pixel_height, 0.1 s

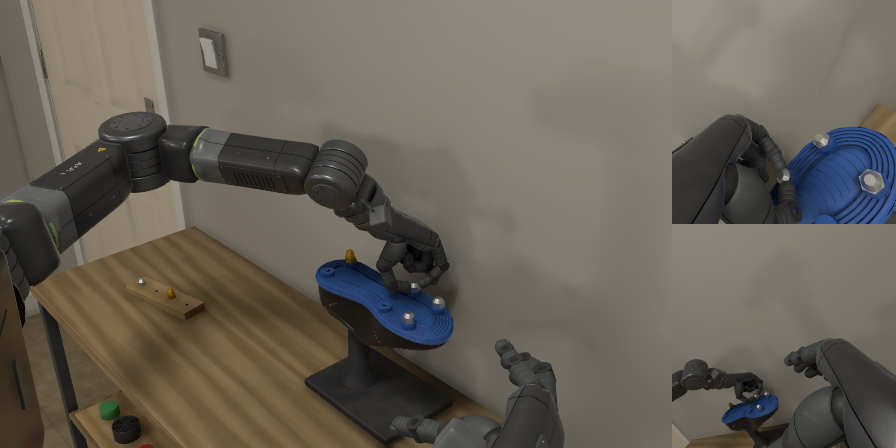R 82 429 560, -44 22 87, 84 -25 48, 96, tips 15 -12 123, 21 106 124, 4 106 125, -13 107 122, -28 104 102. L 80 580 992, -1 100 0, -93 -1 -35, 4, tips 18 -33 106, 19 -59 107, 6 -44 66, -10 -41 59, -21 -40 54. Base. Camera 785, -2 43 90, 100 6 0

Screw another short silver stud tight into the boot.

R457389356 L414290204500546500496t500496498i500505498m500500498r500499498l500499499 B500500500
